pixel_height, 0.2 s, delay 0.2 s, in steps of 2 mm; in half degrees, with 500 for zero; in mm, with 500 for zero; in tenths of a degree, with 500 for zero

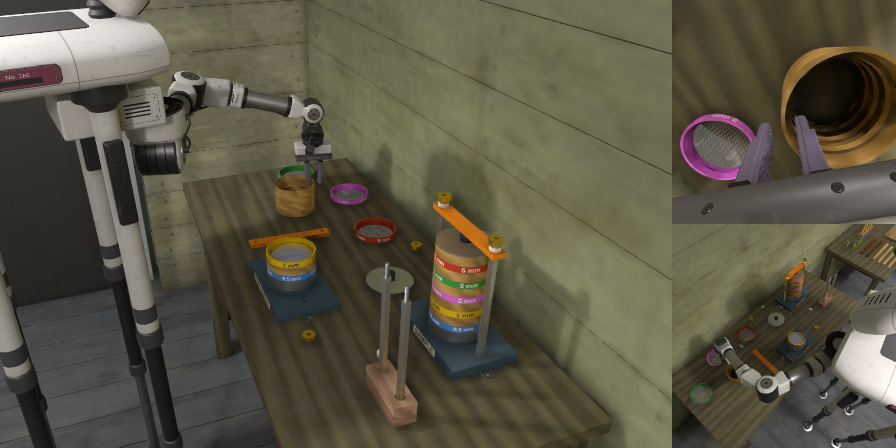R -71 811 1745, 0 100 0, -99 0 -15, 24. Base. Camera 1673, 0 49 87, 100 0 0

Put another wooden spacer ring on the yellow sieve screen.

R313182425500500500500 B500500500
